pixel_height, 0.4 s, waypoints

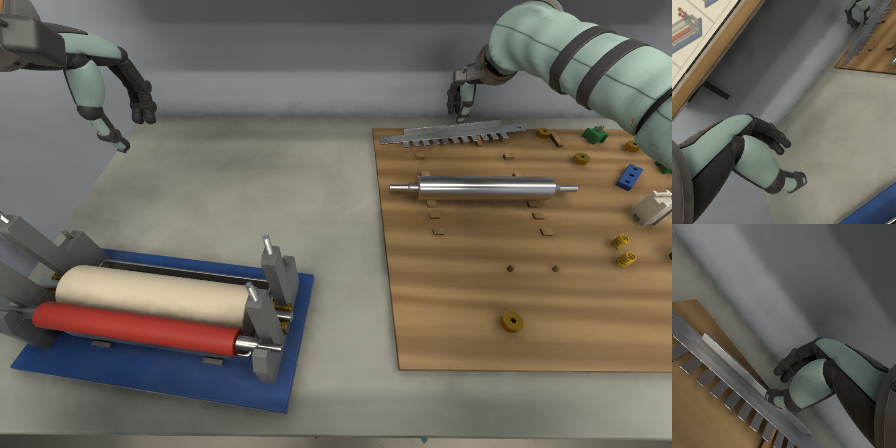R 241 341 550, 5 100 1, -8 0 100, 19, tips 13 24 104, 20 55 105, 6 55 105. L -218 195 287, 0 100 0, -10 0 -99, 36, tips 13 -15 105, 18 -64 105, 3 -63 105. Base. Head 0 34. Camera 398, 0 78 62, 100 0 0

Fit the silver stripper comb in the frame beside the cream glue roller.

R452124033500498501499t500500500i500500500m500500500 L132126203500500500501t499501500i500501500 B500500500
